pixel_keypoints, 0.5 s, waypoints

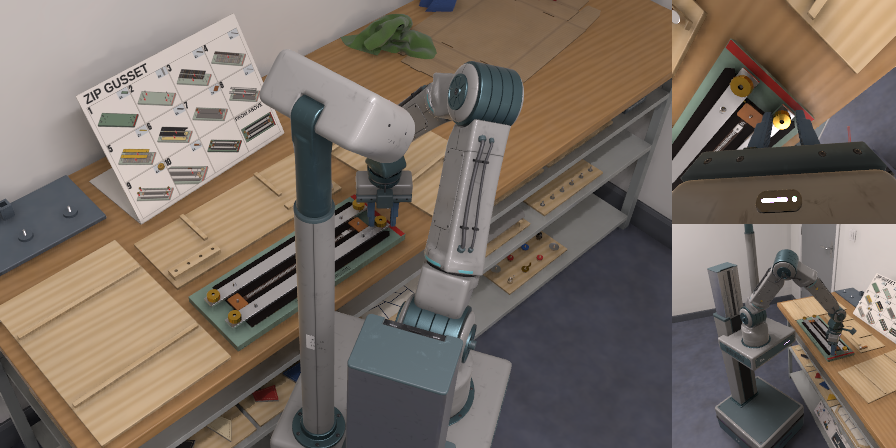R 96 -9 1861, 0 69 73, 100 -1 0, 34. Base. Camera 1379, 0 -69 -72

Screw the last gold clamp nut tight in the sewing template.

R547431500537487504553498496 B500500500
